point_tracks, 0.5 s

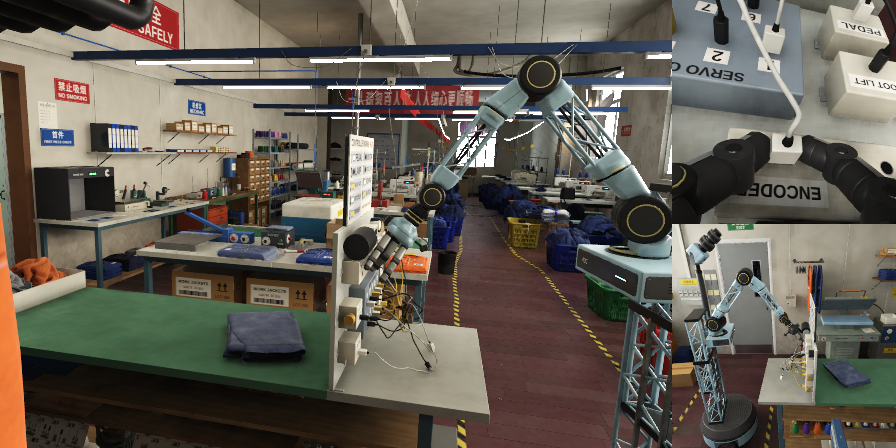R 125 128 1532, -62 77 14, -5 14 -99, 15, tips 0 -21 174, 30 95 176, 0 18 177, -30 104 173. Base. Camera 702, 3 -99 -15
0: (397.9, 234.2, 1.516)
1: (373.9, 261.9, 1.550)
2: (374.2, 264.4, 1.515)
3: (0.000, -0.021, 0.174)
4: (0.030, 0.095, 0.176)
5: (0.000, 0.018, 0.177)
6: (-0.030, 0.104, 0.173)
base: (0.000, 0.000, 0.000)

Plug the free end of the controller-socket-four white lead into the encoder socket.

0: (396.8, 233.9, 1.517)
1: (372.2, 261.7, 1.543)
2: (372.5, 263.2, 1.522)
3: (0.000, 0.000, 0.166)
5: (0.000, -0.014, 0.162)
6: (-0.030, 0.108, 0.170)
